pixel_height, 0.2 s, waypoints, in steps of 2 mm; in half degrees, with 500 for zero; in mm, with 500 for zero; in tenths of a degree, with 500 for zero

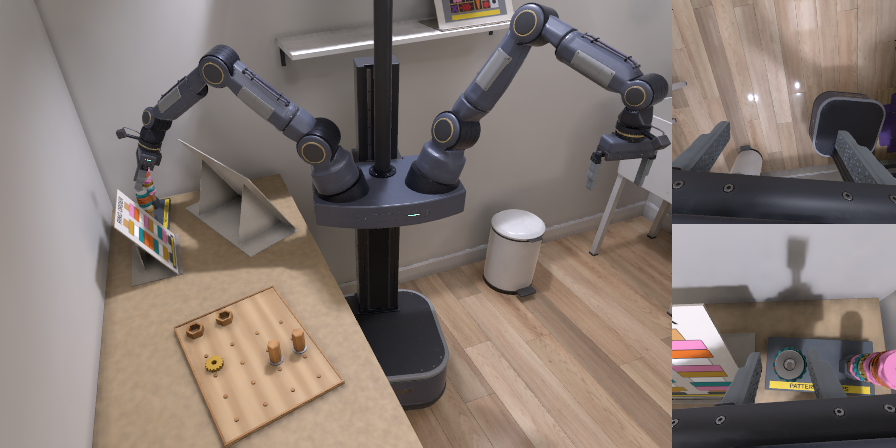R -683 739 1349, -46 87 -19, -38 0 93, 46. L 644 609 1001, 0 100 0, -100 0 -8, 110. Base. Camera 1730, -3 57 82, 100 5 0

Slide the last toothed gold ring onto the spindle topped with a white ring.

R133179509500493500508 L614181560500500500500 B500500500
